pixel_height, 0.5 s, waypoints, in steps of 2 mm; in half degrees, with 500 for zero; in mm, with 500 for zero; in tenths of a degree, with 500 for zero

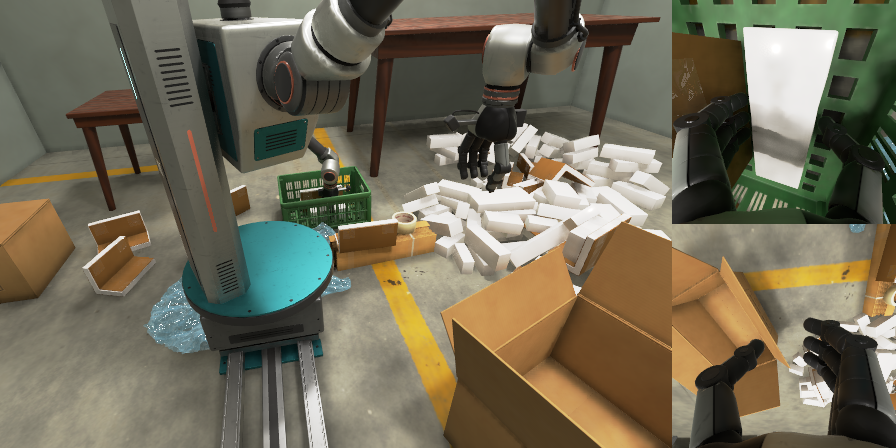R 291 315 651, 0 100 0, -17 0 98, 46, tips 0 -33 145, 23 31 147, 0 31 147, -23 31 147. L -56 832 1421, -5 96 28, 18 28 -94, 80, tips 0 50 145, 23 -48 147, 0 -48 147, -23 -48 147. Base. Camera 888, -2 54 84, 100 3 0

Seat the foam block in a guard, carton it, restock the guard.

R482176286500500500499t500500500i500500500m500500500r500500500 L329208028500500500486t500493500i500509500m500509500r500509500 B500500500
